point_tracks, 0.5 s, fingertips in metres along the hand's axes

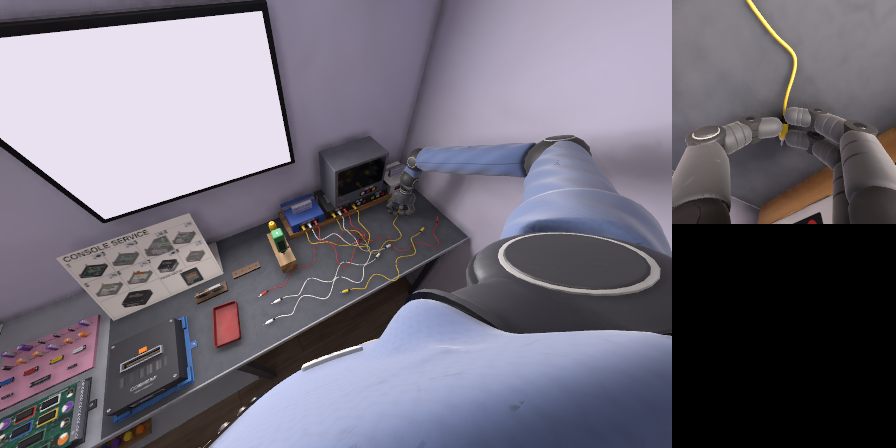R 336 -59 1205, 5 54 84, -92 -30 24, 2, tips 0 -14 159, 15 10 160, -15 12 161. Base. Head -29 52. Camera 926, 0 -62 -79
0: (401.9, 197.8, 1.105)
1: (399.4, 212.6, 1.203)
2: (395.3, 211.4, 1.208)
3 thumb: (0.000, -0.014, 0.159)
4 index: (0.015, 0.010, 0.160)
5 middle: (-0.015, 0.012, 0.161)
base: (0.000, 0.000, 0.000)
head: (-0.499, 0.901)

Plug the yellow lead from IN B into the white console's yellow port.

0: (410.2, 185.5, 1.065)
1: (406.2, 201.4, 1.165)
2: (402.3, 201.0, 1.167)
3 thumb: (0.000, 0.004, 0.147)
4 index: (0.015, -0.003, 0.151)
5 middle: (-0.015, -0.003, 0.151)
head: (-0.501, 0.900)
